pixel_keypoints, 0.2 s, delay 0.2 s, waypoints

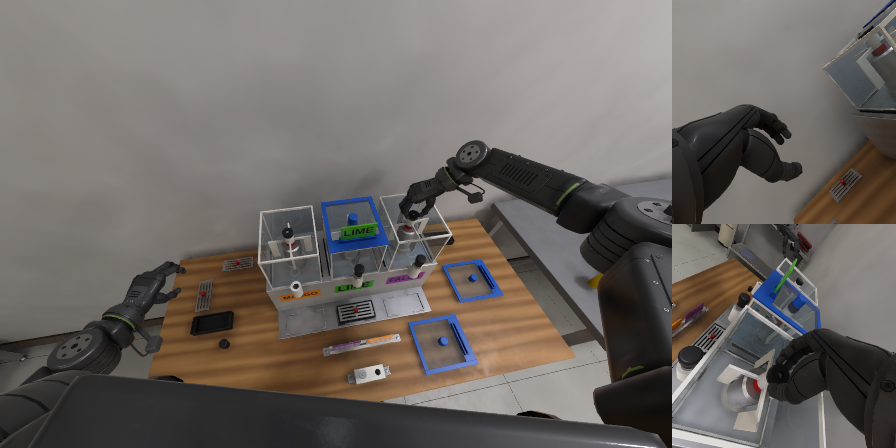R 223 -29 653, 0 62 78, -100 -1 1, 25, tips 13 20 104, 20 58 105, 5 58 105, -8 34 56, -18 33 50. L -391 141 565, 4 7 100, -8 100 -7, 34, tips 13 -16 105, 20 -62 105, 5 -63 105, -8 -34 55, -18 -33 50. Base. Head 5 52. Camera 847, 0 -62 -79

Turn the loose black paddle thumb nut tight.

R590437498581486496572483502t502527490i498488496m500488495r500500498l500500498 L298600500341602500344565500t500500500m500500500r500500499l500500500 B500500499
